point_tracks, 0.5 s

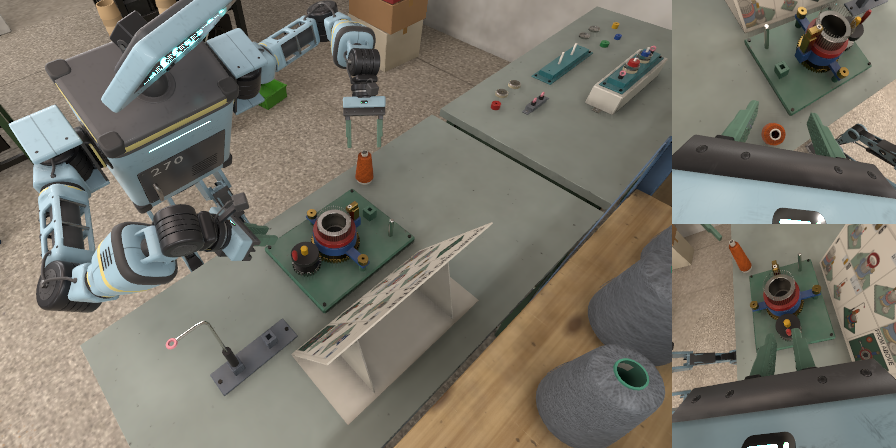R -146 24 854, 57 6 82, 65 58 -49, 23. L 77 -220 1111, 2 98 21, -100 1 4, 69. Base. Camera 1750, -4 -62 -78
0: (219.9, 232.1, 0.755)
1: (259.9, 228.4, 0.864)
2: (271.4, 240.4, 0.843)
10: (363.0, 96.5, 1.086)
11: (347.0, 142.7, 1.113)
12: (379.6, 142.0, 1.109)
base: (0.000, 0.000, 0.000)

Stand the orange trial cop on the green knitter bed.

0: (217.6, 245.3, 0.772)
1: (257.0, 239.9, 0.881)
2: (268.3, 252.0, 0.860)
10: (365.0, 97.7, 1.157)
11: (348.7, 140.4, 1.188)
12: (378.3, 141.0, 1.181)
base: (0.000, 0.000, 0.001)
